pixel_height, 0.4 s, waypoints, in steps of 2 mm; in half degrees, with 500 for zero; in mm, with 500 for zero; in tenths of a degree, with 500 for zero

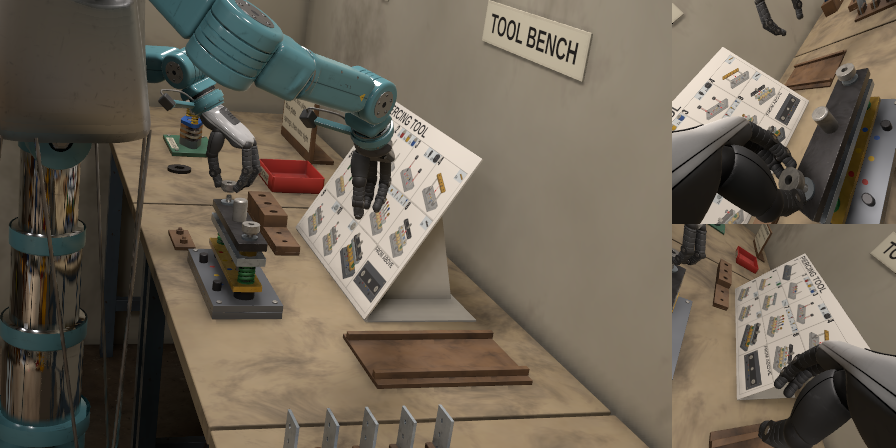R 105 468 1562, 0 100 0, 40 0 92, 39, tips 15 20 124, 24 74 125, 6 74 125. L -131 530 1820, 0 100 0, -97 0 23, 22, tips 15 -28 124, 24 -65 125, 6 -65 125. Base. Camera 1520, 4 31 95, 99 -12 0

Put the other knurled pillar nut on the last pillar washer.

R364205526500500500499t500500500i500500500m500500500 L228185491500500500486t501489497i499506498m501506498
